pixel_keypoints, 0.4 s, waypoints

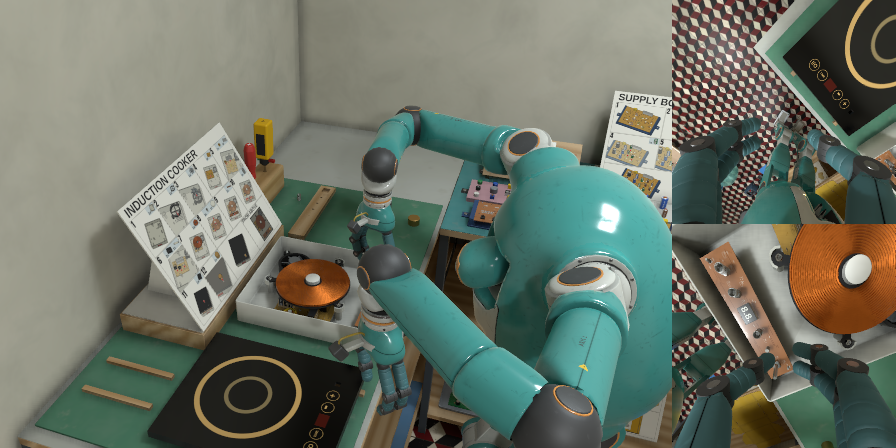R 82 77 1447, -3 84 54, -76 -37 54, 18, tips 0 -18 145, 12 17 146, -12 17 146. L 65 257 1019, 0 83 56, -44 -50 74, 51, tips 0 35 145, 12 -33 146, -12 -34 146. Base. Camera 976, 1 -83 -55

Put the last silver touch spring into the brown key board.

R515434568514507563507491571t500501500i500501500m500501501 L543658500529719502553768499t500499500i500500500m500500500 B500500500
